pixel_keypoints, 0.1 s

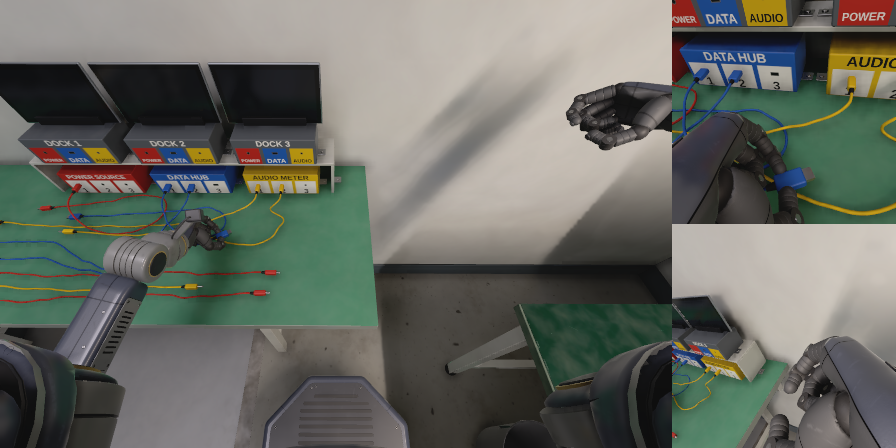R 384 -145 437, -81 46 36, -19 -79 58, 11, tips 17 29 107, 18 66 108, 6 43 74, -10 40 66, -22 39 60. L -285 32 681, 43 30 85, 51 70 -50, 5, tips 18 -32 107, 18 -60 109, 6 -44 64, -10 -41 57, -21 -41 52. Base. Head 0 54. Camera 1411, 0 -59 -81

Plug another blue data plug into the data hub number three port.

R830292500745373497729354503t500500500i500499500m500500500r500500500l500500500 L339490506383512515380506508t500496498i501506497m500500500r500499499l500500500 B500500500 E499499
